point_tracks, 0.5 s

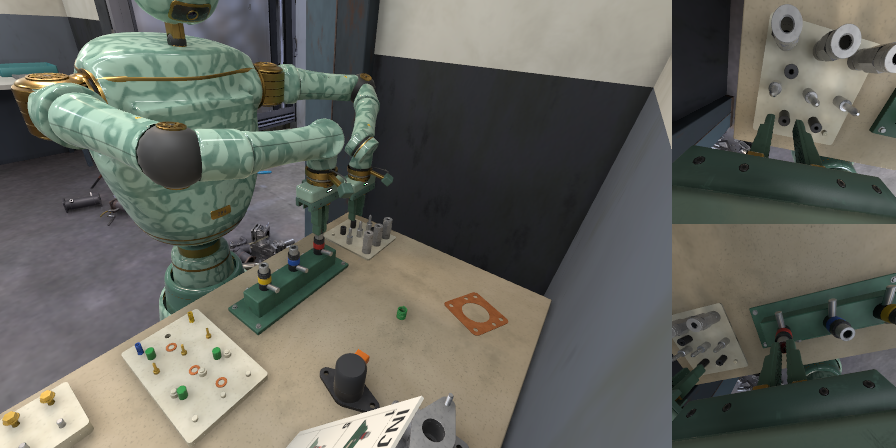R -39 9 773, -5 85 52, -63 38 -68, 9. L 59 -30 989, -5 85 52, -62 38 -68, 27. Base. Camera 543, 6 -85 -52
0: (320.1, 180.3, 0.710)
1: (322.5, 224.7, 0.782)
2: (314.5, 229.3, 0.763)
10: (358.0, 176.2, 0.926)
11: (350.0, 215.8, 0.973)
12: (359.0, 210.2, 1.005)
base: (0.000, 0.000, 0.000)

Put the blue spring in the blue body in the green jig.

0: (320.3, 175.9, 0.705)
1: (324.2, 220.2, 0.781)
2: (313.3, 226.4, 0.755)
10: (357.9, 176.3, 0.926)
11: (350.0, 215.8, 0.973)
12: (359.0, 210.2, 1.005)
